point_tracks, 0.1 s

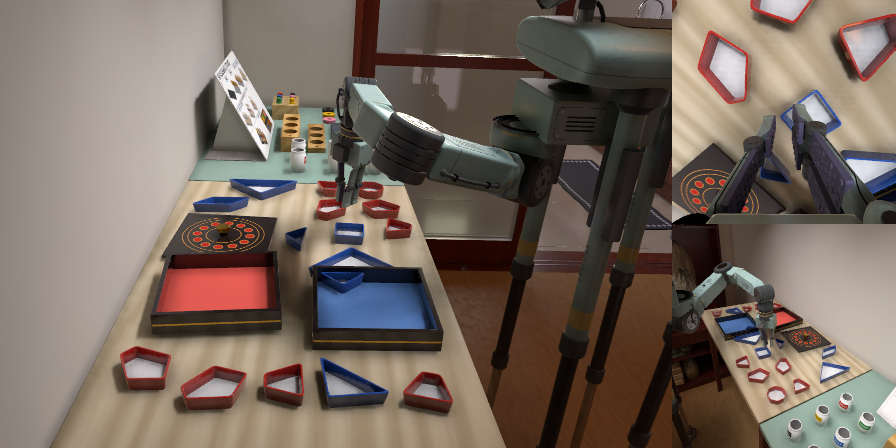R 22 -65 1377, -11 87 48, 73 40 -55, 18. Base. Camera 621, 4 -90 -43
0: (350.8, 147.3, 1.319)
1: (338.3, 192.1, 1.388)
2: (350.4, 198.2, 1.367)
base: (0.000, 0.000, 0.000)

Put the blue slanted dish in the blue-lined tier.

0: (351.0, 147.2, 1.319)
1: (338.4, 192.0, 1.387)
2: (350.5, 198.1, 1.366)
base: (0.000, -0.029, 0.001)
